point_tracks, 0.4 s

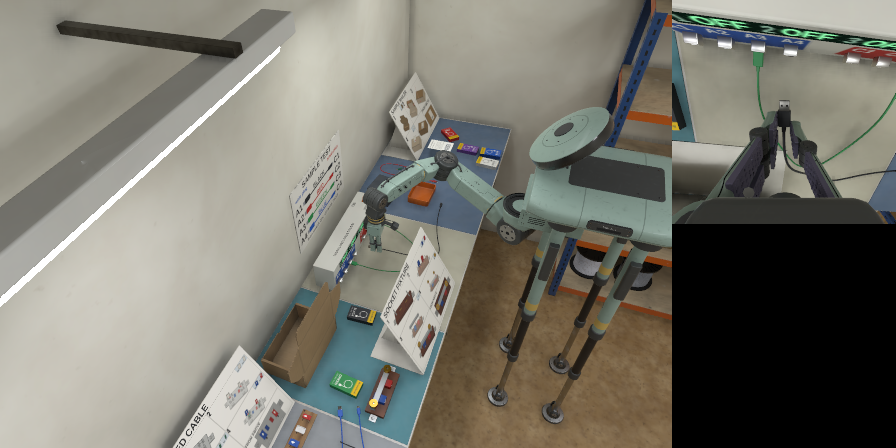R 162 85 1882, 8 71 70, 31 -69 66, 15. Base. Camera 1517, -8 -71 -70
0: (375.4, 223.1, 1.798)
1: (375.0, 247.9, 1.871)
2: (377.2, 241.5, 1.894)
base: (0.000, 0.000, 0.000)

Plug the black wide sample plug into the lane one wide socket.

0: (363.6, 245.8, 1.759)
1: (364.0, 268.8, 1.837)
2: (365.4, 264.9, 1.850)
